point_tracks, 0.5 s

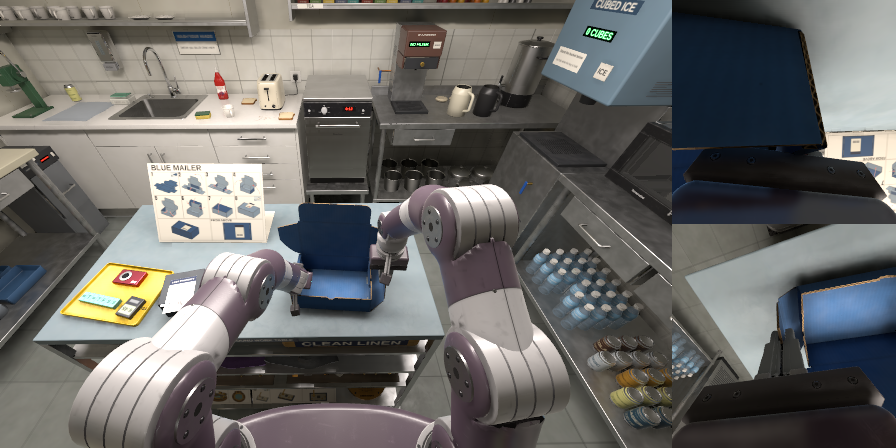R 139 152 765, 3 67 74, -100 -3 6, 7. L -129 181 886, -10 20 98, -98 -16 -6, 20. Base. Head 0 43. Camera 1652, 0 -73 -69
0: (388.3, 251.1, 0.677)
1: (388.1, 276.1, 0.765)
2: (378.7, 275.7, 0.766)
10: (294.3, 277.7, 0.768)
11: (290.2, 276.6, 0.884)
12: (302.2, 278.4, 0.887)
base: (0.000, 0.000, 0.000)
head: (0.000, 0.758)

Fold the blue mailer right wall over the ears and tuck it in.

0: (387.9, 251.1, 0.678)
1: (391.8, 276.2, 0.765)
2: (374.4, 275.5, 0.768)
10: (295.9, 280.3, 0.775)
11: (290.9, 277.8, 0.890)
12: (300.3, 279.5, 0.894)
